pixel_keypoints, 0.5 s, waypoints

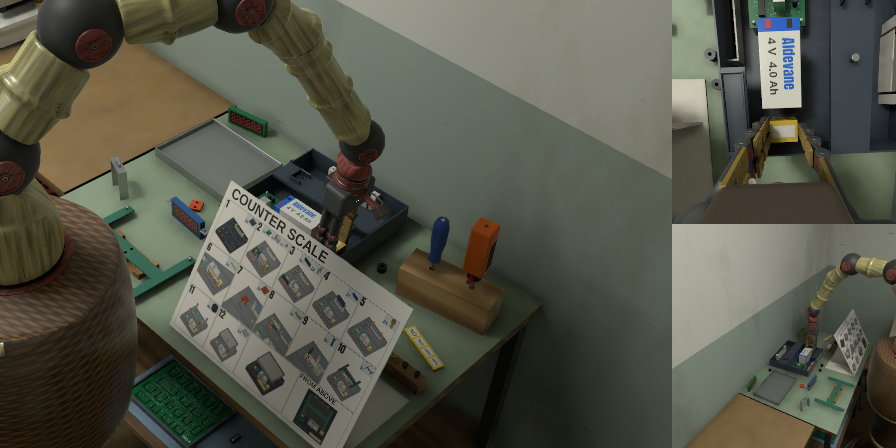R -3 40 1941, -18 67 72, 66 -46 59, 45. Base. Camera 1367, 8 -75 -66

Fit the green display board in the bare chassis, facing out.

R509446489486524489510499491 B500500500
